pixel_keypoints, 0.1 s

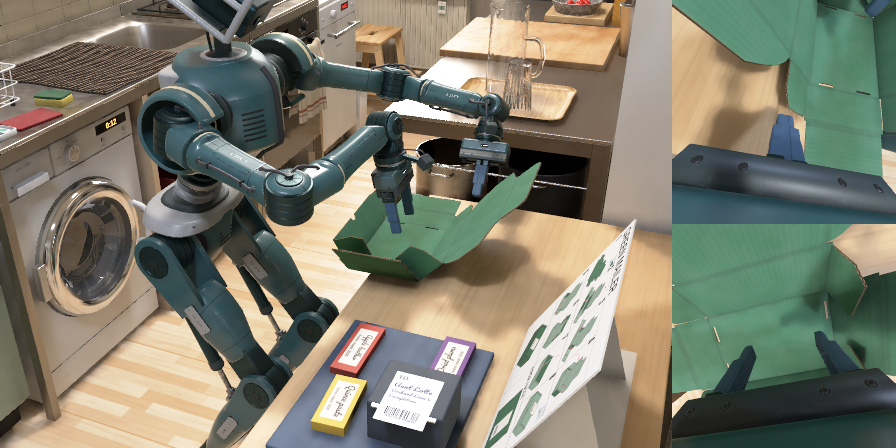R 142 -12 1678, 21 90 39, -37 44 -81, 80. L 334 -77 1857, -22 96 -16, -92 -15 36, 0. Base. Camera 1682, -2 -88 -47

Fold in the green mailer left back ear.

R554447515571506515557538515 L654386500642456498650458499 B500500500
